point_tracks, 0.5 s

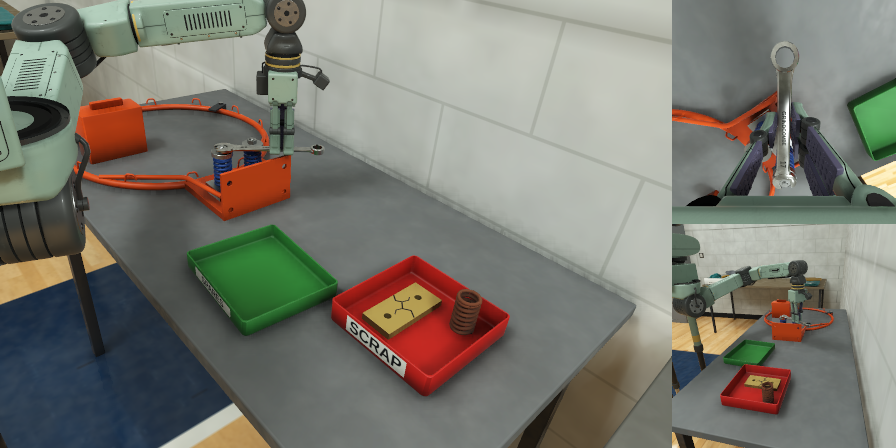R -106 -159 993, -7 84 54, 10 54 -83, 17. Base. Camera 536, 7 -84 -54
0: (281.6, 81.3, 0.928)
1: (280.6, 138.2, 1.008)
2: (280.8, 145.8, 0.977)
base: (0.000, 0.000, 0.000)

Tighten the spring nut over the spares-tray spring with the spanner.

0: (280.8, 84.2, 0.913)
1: (280.7, 143.5, 0.986)
2: (279.2, 147.8, 0.969)
